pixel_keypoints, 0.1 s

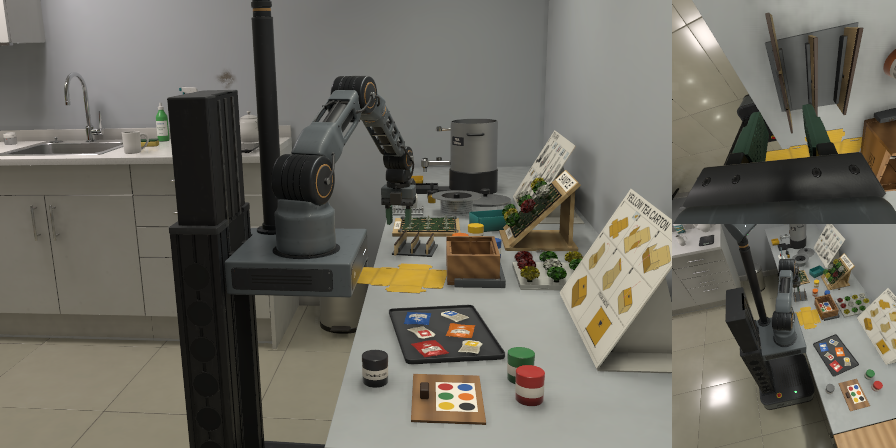R 189 -12 2133, 3 97 24, 96 4 -28, 44. Base. Camera 616, -3 -97 -25

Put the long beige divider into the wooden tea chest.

R561444501555502500569502503
